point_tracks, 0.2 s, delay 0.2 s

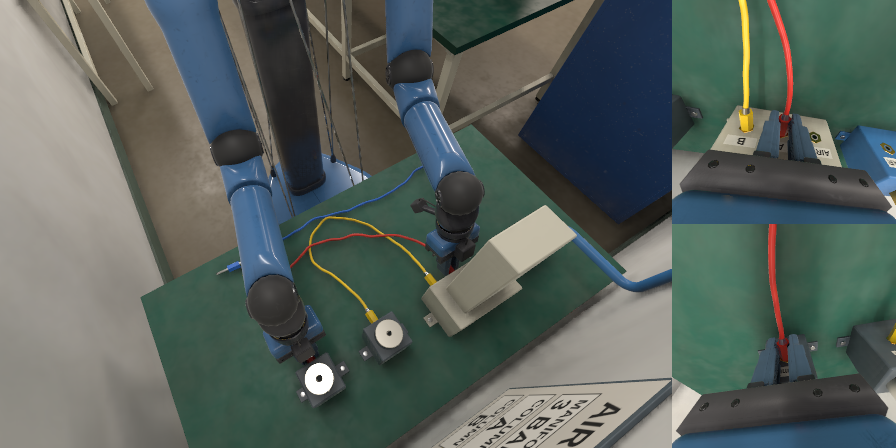R -58 256 674, 16 64 75, 86 -47 21, 17. L 248 91 748, 16 64 75, 86 -46 21, 17. Base. Camera 767, -3 -46 -89
0: (290.3, 327.2, 0.584)
1: (298.1, 356.7, 0.671)
2: (314.1, 346.7, 0.678)
10: (452.4, 230.1, 0.658)
11: (453.5, 259.9, 0.752)
12: (440.4, 268.0, 0.745)
base: (0.000, 0.000, 0.000)

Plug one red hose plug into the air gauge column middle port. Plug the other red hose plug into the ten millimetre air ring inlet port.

0: (290.7, 327.4, 0.583)
1: (296.1, 358.5, 0.669)
2: (317.0, 345.3, 0.679)
10: (452.9, 230.2, 0.657)
11: (456.0, 258.8, 0.753)
12: (439.0, 269.3, 0.743)
base: (-0.001, 0.000, 0.000)
